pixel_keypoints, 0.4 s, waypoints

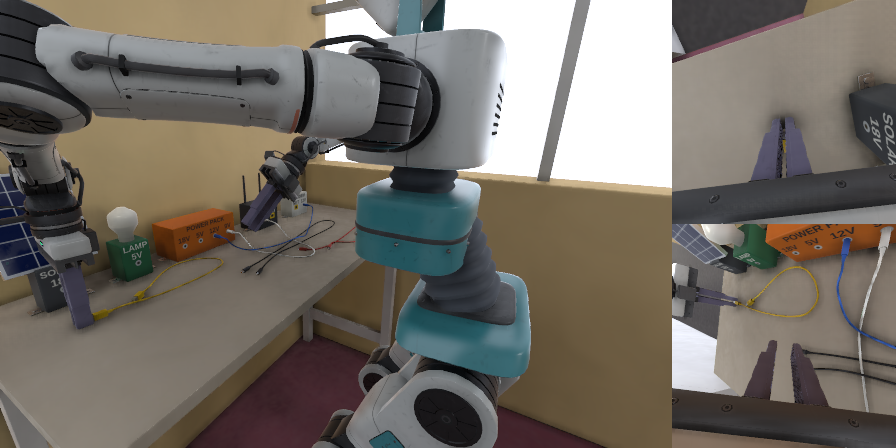R -215 -1 781, -50 82 -29, 33 49 81, 21. L -457 170 555, -2 95 30, -79 -20 58, 6. Base. Camera 352, 2 -95 -30

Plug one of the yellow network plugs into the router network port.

R441443501410491496420504504 L230537495245626492249632498 B500500500
